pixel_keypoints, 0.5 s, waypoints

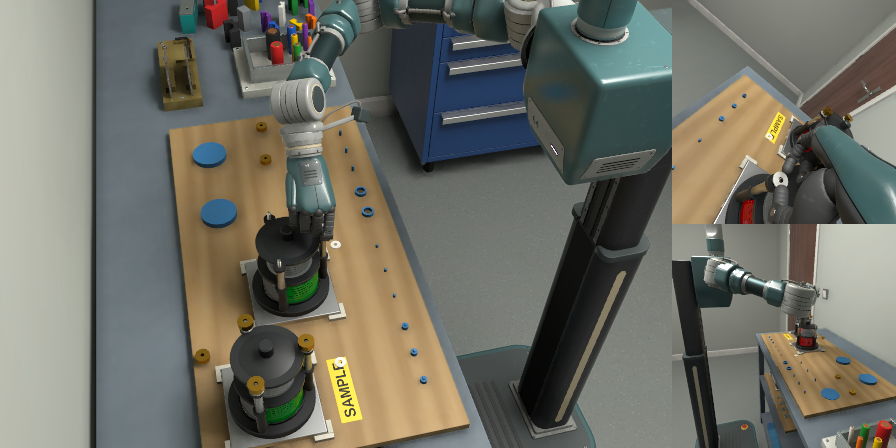R -27 12 1250, -2 71 71, 21 70 -69, 6, tips 18 31 107, 19 61 109, 6 44 67, -10 42 60, -21 40 54. Base. Camera 1088, 0 -68 -73

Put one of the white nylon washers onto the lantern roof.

R483438507482510505485523508t500502499i501496498m500500500r500500499l500500500 B500500500
